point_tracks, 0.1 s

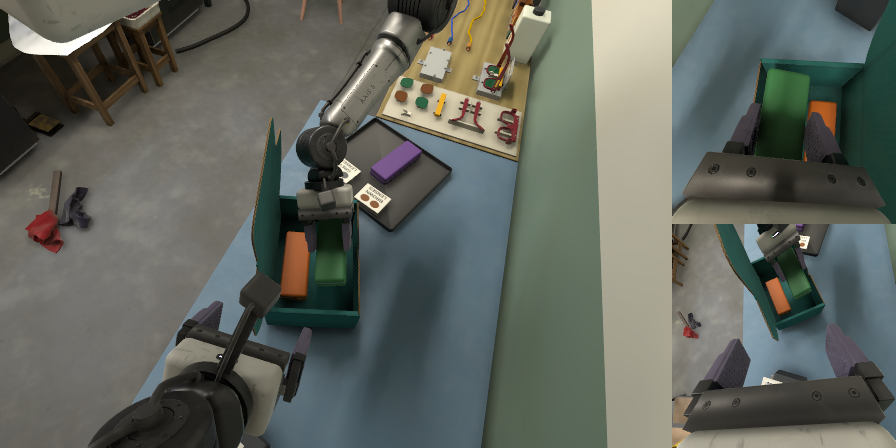R -87 122 395, 13 -22 97, 96 27 -7, 94. L -11 35 663, 8 97 21, -99 5 15, 54. Base. Camera 723, 8 -52 -85
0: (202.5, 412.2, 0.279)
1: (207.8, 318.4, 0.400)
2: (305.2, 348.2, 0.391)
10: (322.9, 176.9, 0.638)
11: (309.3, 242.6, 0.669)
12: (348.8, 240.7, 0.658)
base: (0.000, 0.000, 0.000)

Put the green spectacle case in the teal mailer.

0: (202.4, 412.6, 0.279)
1: (207.7, 318.6, 0.399)
2: (305.2, 348.5, 0.391)
10: (323.2, 177.6, 0.641)
11: (311.0, 242.9, 0.671)
12: (347.3, 241.3, 0.661)
